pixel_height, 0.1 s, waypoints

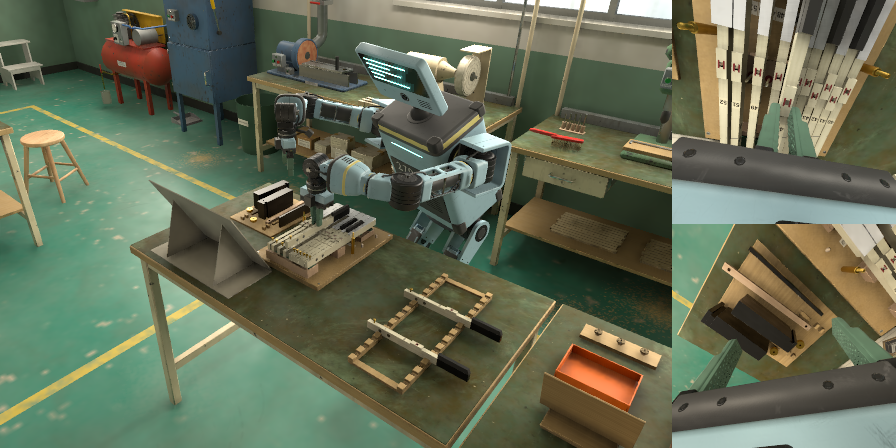R -169 809 1816, 0 100 0, 24 0 -97, 110. L -52 899 1559, 0 100 0, 76 0 -65, 12. Base. Camera 1032, 1 50 86, 100 -1 0

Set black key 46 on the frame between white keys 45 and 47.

R287165223500500500500 L316226111500501501488 B500500500
